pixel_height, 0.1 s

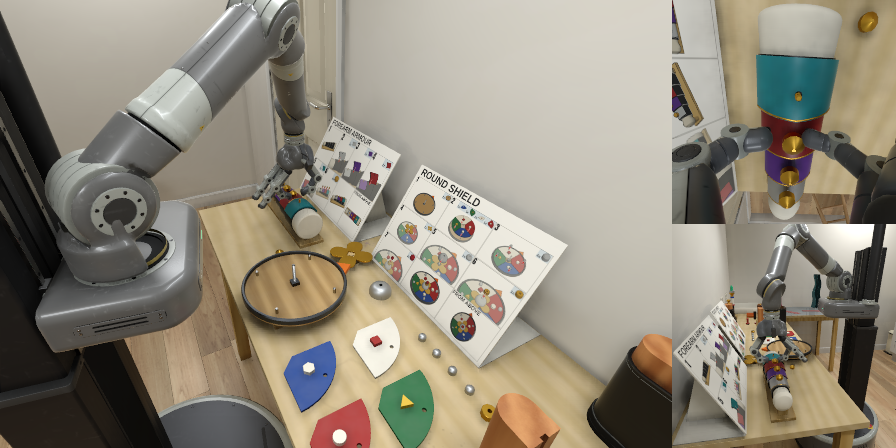R -121 548 1035, -1 100 -1, -88 -1 -47, 30, tips 0 -24 157, 30 125 157, 0 29 161, -30 125 157. Base. Camera 657, 0 53 85, 100 0 0

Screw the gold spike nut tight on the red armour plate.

R292194109498489502495t500499501i500499500m500493498r500499500 B500500500
